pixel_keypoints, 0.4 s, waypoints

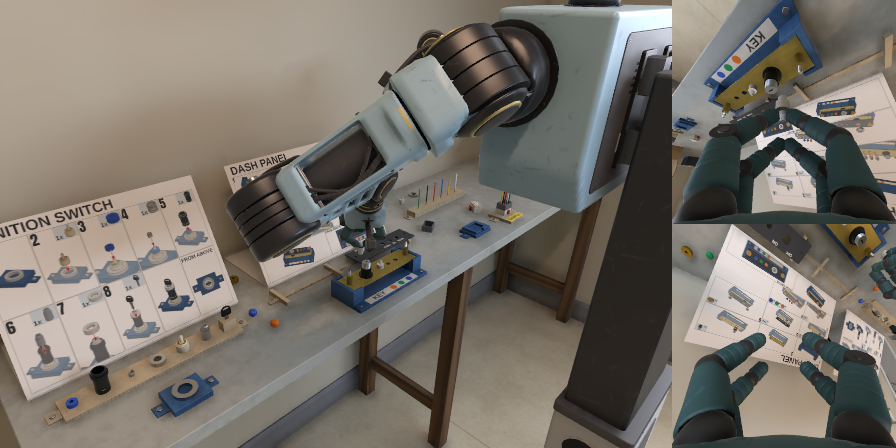R 89 -227 1139, -54 70 46, -21 43 -88, 37, tips 19 -26 131, 19 27 131, -19 26 131, -19 -26 131. L 52 24 1046, -7 49 87, -99 3 -10, 4, tips 19 9 130, 19 -12 130, -19 -5 130, -19 7 130. Base. Camera 1454, 1 -90 -44

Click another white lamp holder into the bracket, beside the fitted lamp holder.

R567293500538350502534361497t500500500i500500500m500500500r500501500 L543475584547515576554518568t500490495i500517492m500517490r500483491 B500500500
